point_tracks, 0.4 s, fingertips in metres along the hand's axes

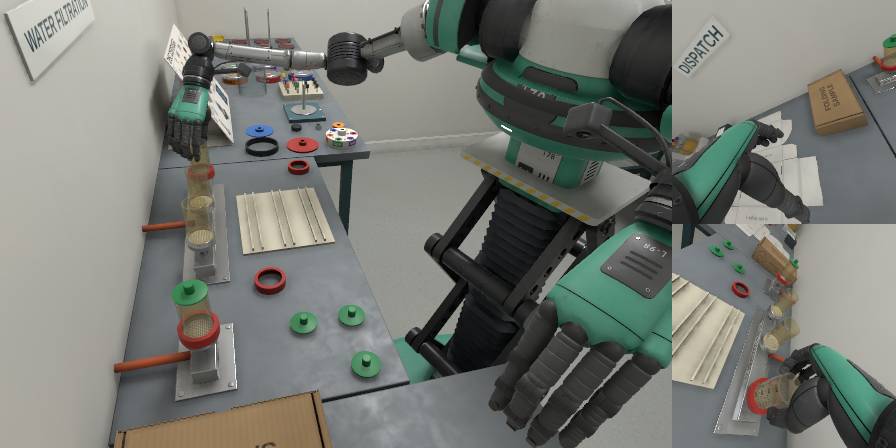R -317 -173 960, -13 80 58, -4 58 -81, 50, tips 15 14 124, 21 79 126, 4 79 125, -12 74 121, -28 77 110. L 180 120 348, -4 80 59, 82 -31 48, 96, tips 15 12 123, 21 -106 124, 4 -106 125, -13 -107 122, -28 -104 102. Camera 585, 3 -80 -60
0: (194.6, 97.4, 0.890)
1: (202.5, 141.9, 0.988)
2: (193.1, 155.1, 0.931)
3 thumb: (0.015, 0.014, 0.124)
4 index: (0.021, 0.079, 0.126)
5 middle: (0.004, 0.079, 0.125)
6 ring: (-0.012, 0.074, 0.121)
7 little: (-0.028, 0.077, 0.110)
10: (612.0, 258.2, 0.277)
11: (586.3, 335.6, 0.376)
12: (506.7, 402.3, 0.320)
13 thumb: (0.015, 0.012, 0.123)
14 index: (0.021, -0.106, 0.124)
15 middle: (0.004, -0.106, 0.125)
16 ring: (-0.013, -0.107, 0.122)
17 little: (-0.028, -0.104, 0.102)

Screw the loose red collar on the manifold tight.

0: (194.6, 97.4, 0.890)
1: (203.6, 140.5, 0.995)
2: (192.0, 156.6, 0.925)
3 thumb: (0.015, 0.006, 0.124)
4 index: (0.021, 0.087, 0.125)
5 middle: (0.004, 0.087, 0.125)
6 ring: (-0.012, 0.087, 0.121)
7 little: (-0.027, 0.090, 0.109)
10: (611.9, 258.3, 0.277)
11: (586.2, 335.7, 0.376)
12: (506.6, 402.4, 0.320)
